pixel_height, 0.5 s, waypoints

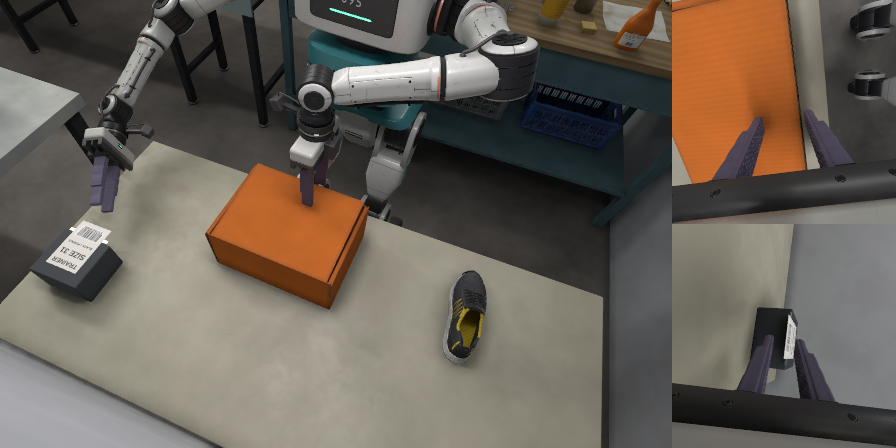R -510 752 538, 8 22 -97, -11 -97 -23, 30. L -20 682 540, -2 100 -4, 39 5 92, 58. Base. Camera 835, 3 83 55, 100 -4 0

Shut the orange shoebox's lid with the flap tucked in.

R100203084498500504500 L314193134505500497499 B500500500
